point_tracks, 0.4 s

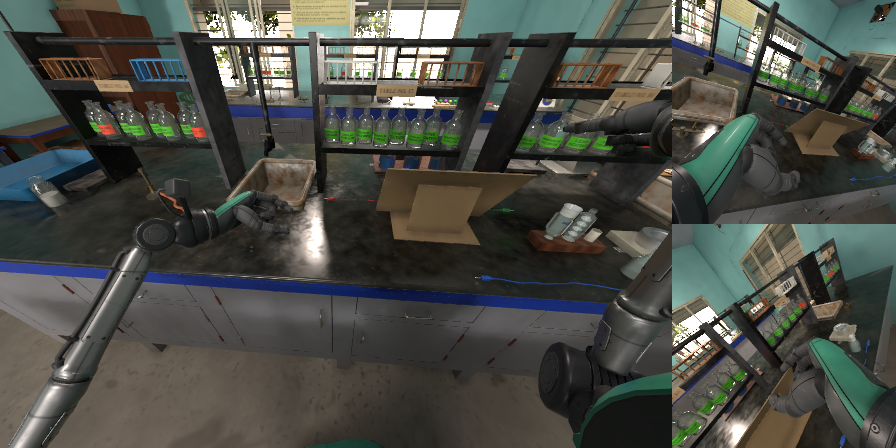R 423 -164 375, -21 -28 94, 97 -18 16, 24, tips 15 19 124, 16 71 125, 6 44 74, -10 40 66, -21 39 60. L -109 -13 482, 89 29 35, 2 74 -67, 28, tips 15 -16 125, 15 -75 125, 6 -44 75, -10 -40 66, -22 -39 60. Base. Head -8 38. Camera 559, 0 -77 -63
0: (717.7, 111.3, 0.262)
1: (577.4, 126.3, 0.371)
2: (597.9, 123.4, 0.379)
3: (0.015, 0.019, 0.124)
4: (0.016, 0.071, 0.125)
5: (0.006, 0.044, 0.074)
6: (-0.010, 0.040, 0.066)
7: (-0.021, 0.039, 0.060)
10: (225.0, 198.6, 0.440)
11: (282.6, 225.6, 0.466)
12: (285.7, 209.2, 0.498)
13: (0.015, -0.016, 0.125)
14: (0.015, -0.075, 0.125)
15: (0.006, -0.044, 0.075)
16: (-0.010, -0.040, 0.066)
17: (-0.022, -0.039, 0.060)
base: (0.000, 0.000, 0.000)
head: (-0.139, 0.662)

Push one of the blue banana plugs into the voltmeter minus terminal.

0: (658.9, 103.7, 0.290)
1: (550.9, 134.8, 0.407)
2: (560.9, 130.7, 0.410)
3: (0.016, 0.030, 0.122)
4: (0.016, 0.060, 0.123)
5: (0.006, 0.044, 0.072)
6: (-0.010, 0.040, 0.065)
7: (-0.021, 0.039, 0.059)
10: (239.1, 198.1, 0.435)
11: (288.3, 232.7, 0.486)
12: (291.2, 221.6, 0.505)
13: (0.016, -0.030, 0.122)
14: (0.017, -0.058, 0.122)
15: (0.006, -0.044, 0.072)
16: (-0.010, -0.040, 0.064)
17: (-0.021, -0.039, 0.059)
